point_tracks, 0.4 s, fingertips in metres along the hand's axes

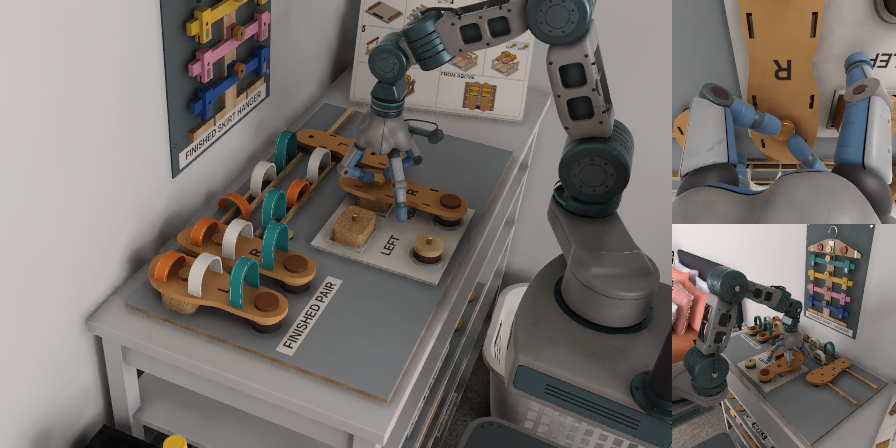R 79 -73 1508, -7 80 59, -93 17 -34, 18, tips 0 -18 127, 102 0 153, 0 19 127, -103 0 154. Base. Camera 876, 6 -81 -59
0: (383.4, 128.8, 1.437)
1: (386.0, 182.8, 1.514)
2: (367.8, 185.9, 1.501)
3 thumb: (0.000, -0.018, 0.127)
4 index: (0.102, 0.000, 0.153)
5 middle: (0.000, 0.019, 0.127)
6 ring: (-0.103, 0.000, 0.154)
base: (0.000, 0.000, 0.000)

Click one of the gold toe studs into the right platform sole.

0: (383.8, 125.4, 1.433)
1: (382.8, 180.3, 1.507)
2: (371.7, 182.2, 1.500)
3 thumb: (0.000, -0.016, 0.126)
5 middle: (0.000, 0.016, 0.125)
6 ring: (-0.102, 0.000, 0.154)
